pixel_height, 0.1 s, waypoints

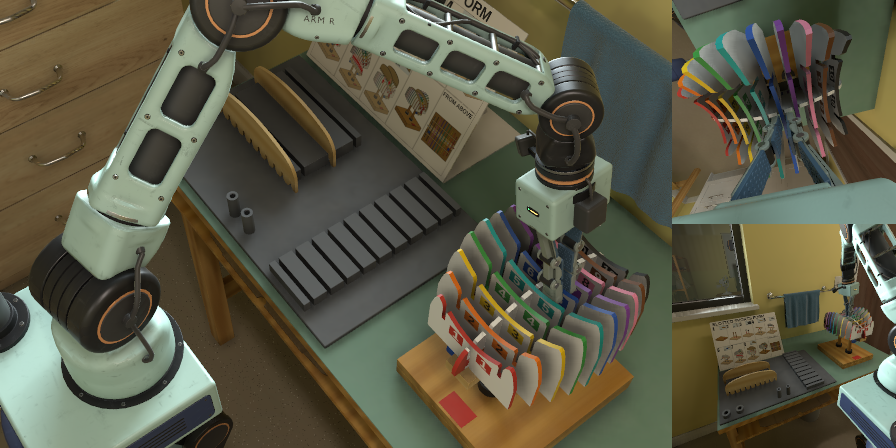R 268 919 605, 13 98 -16, 80 -1 60, 10. Base. Camera 1195, -1 80 61, 100 1 0

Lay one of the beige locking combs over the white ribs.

R565263316500501501499 B500500500
